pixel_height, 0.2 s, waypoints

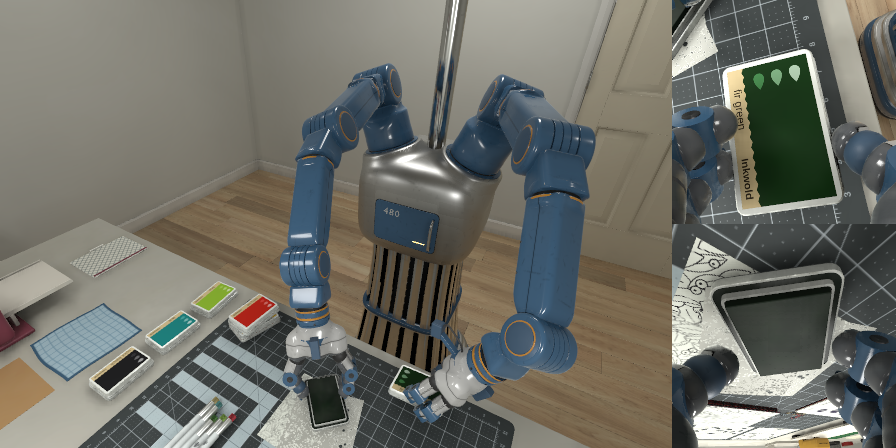R -25 594 416, 13 89 -44, 99 -11 7, 52, tips 0 -38 116, 15 37 118, -15 37 117. L 164 580 402, -49 82 28, 64 13 76, 55, tips 0 39 116, 15 -35 117, -16 -42 118. Camera 638, 0 53 85, 100 0 0

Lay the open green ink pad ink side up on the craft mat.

R321378045502500501517t500491500i500509500m500508500 L430385059500500500485t500496499i500501499m501507499
